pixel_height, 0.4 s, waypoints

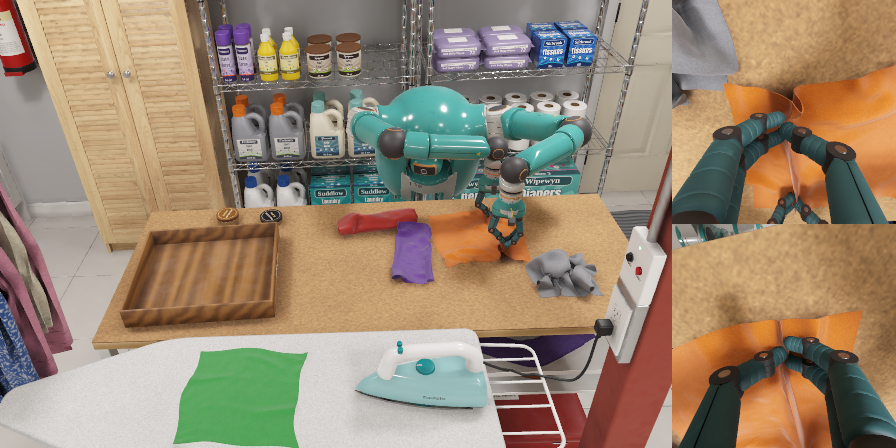R 433 1087 1540, 4 100 0, 99 -4 -15, 0, tips 0 -5 142, 12 8 144, -12 7 144. L 430 1054 1358, 0 100 0, -98 0 18, 0, tips 0 4 142, 12 -7 146, -12 -6 145. Base. Camera 1102, -3 58 81, 100 5 0

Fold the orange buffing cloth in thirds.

R490209028500500501500t500515492i500486494m500487495 L504238052500498499501t500485492i500516493m500515493 B500500500
